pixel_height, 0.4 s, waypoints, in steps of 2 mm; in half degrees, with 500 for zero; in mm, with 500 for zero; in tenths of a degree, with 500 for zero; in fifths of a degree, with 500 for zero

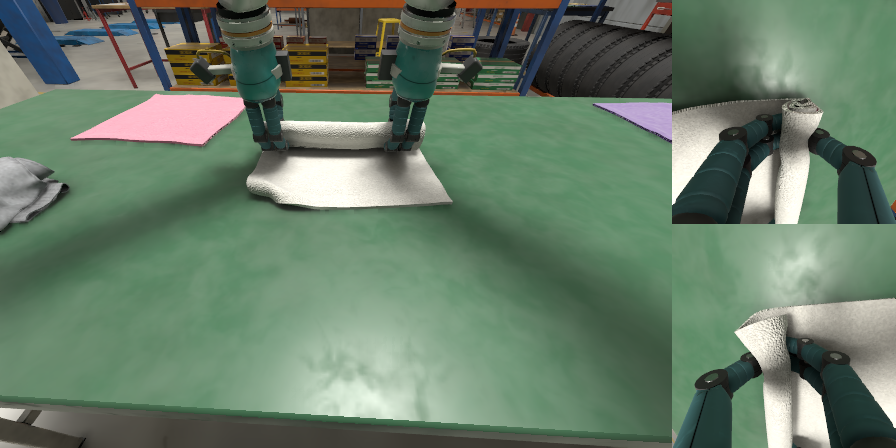R 99 192 409, -3 98 22, 2 22 -98, 9, tips 0 -22 146, 12 4 146, -12 6 145. L -98 193 408, 3 98 21, 1 -21 98, 7, tips 0 24 145, 12 -1 145, -12 0 145. Base. Head 0 43. Camera 1039, 0 68 73, 100 0 0

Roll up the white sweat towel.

R394140424495500500525t500487499i500528501m500527502 L276140424494499500526t500512500i500473503m500470502
